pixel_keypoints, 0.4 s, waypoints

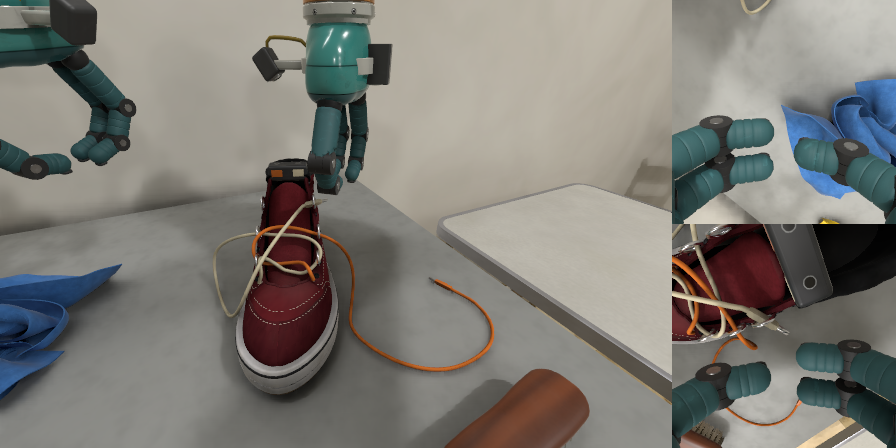R 3 -42 324, 0 86 51, 26 -49 83, 14, tips 0 -16 129, 12 15 131, -12 15 130. L -240 -53 278, -2 81 59, -35 55 -76, 11, tips 0 14 129, 12 -14 131, -12 -13 131. Base. Head -12 30. Camera 1058, 0 -86 -50

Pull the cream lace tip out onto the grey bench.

R489273518486461523494446510t500500500i500500500m500499500 L155181512219424503255407501t500500500i500500500m500500500 B500500500
